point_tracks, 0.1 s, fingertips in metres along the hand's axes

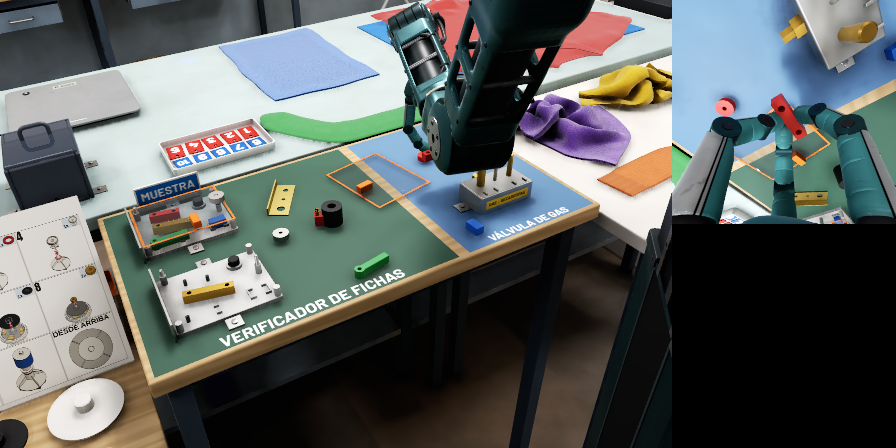R 174 -138 1074, 7 82 57, -59 50 -63, 8, tips 0 -8 150, 18 10 153, -6 4 150. Base. Camera 1479, -6 -81 -58
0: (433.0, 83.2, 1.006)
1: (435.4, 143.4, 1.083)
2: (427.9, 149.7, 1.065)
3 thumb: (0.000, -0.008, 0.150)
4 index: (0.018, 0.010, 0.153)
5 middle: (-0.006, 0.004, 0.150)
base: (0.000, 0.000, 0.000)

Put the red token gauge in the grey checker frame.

0: (402.1, 92.9, 0.981)
1: (406.0, 155.1, 1.055)
2: (399.9, 159.8, 1.042)
3 thumb: (0.000, -0.001, 0.146)
4 index: (-0.001, 0.000, 0.144)
5 middle: (0.005, -0.003, 0.142)
